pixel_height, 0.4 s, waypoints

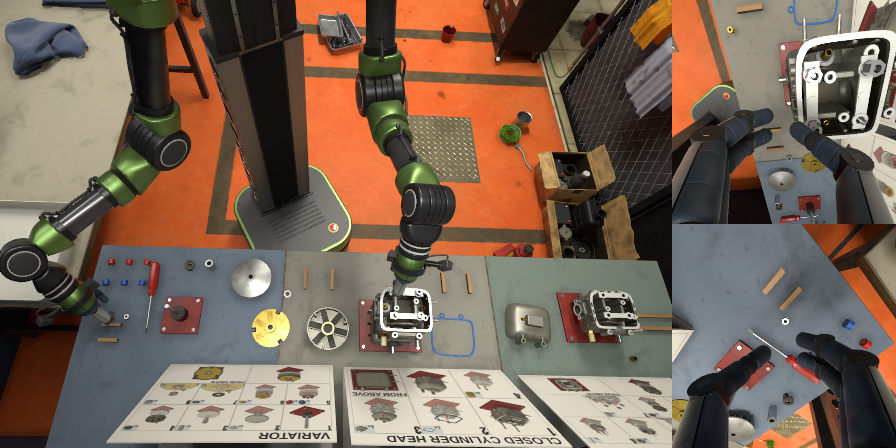R -518 950 190, 0 100 0, -74 0 67, 25, tips 0 -22 145, 12 20 147, -12 20 147. L 175 828 242, 0 100 0, -22 0 -97, 16, tips 0 14 144, 12 -19 147, -12 -19 146. Base. Camera 1080, 4 91 41, 100 -4 0

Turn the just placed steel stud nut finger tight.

R103307130500500500501t500500501i500500500m500500500 L401280252500500500507t500507502i500500500m500501500 B500500500
